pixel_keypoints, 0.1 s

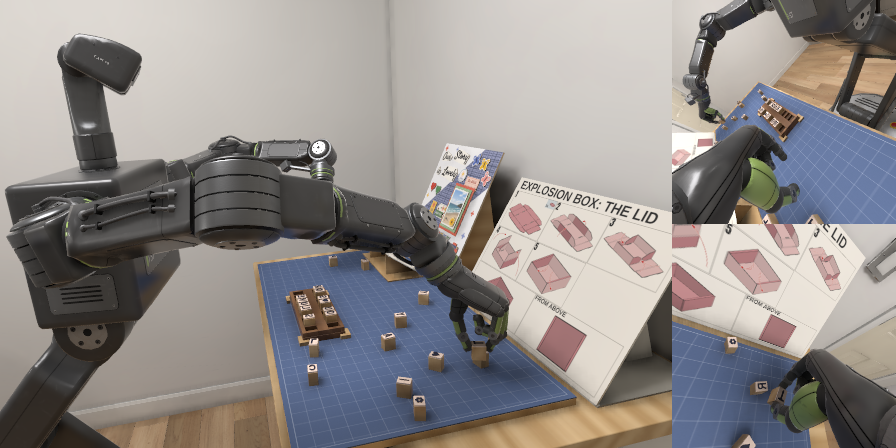R 229 191 739, 6 96 26, 99 -2 -17, 8, tips 15 29 124, 16 61 125, 6 44 71, -10 40 63, -21 39 57. L -48 25 1211, 6 97 25, 10 -26 96, 22, tips 15 -21 124, 15 -73 126, 7 -44 74, -10 -41 66, -21 -39 59. Base. Camera 456, -7 -96 -26

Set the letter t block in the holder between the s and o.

R617547540610646541623650536t501507498i501493498m500500498r500500498l501501498 L477445501482509503480516497t500501500i500499500m500500500r500500500l500500500 B500500500
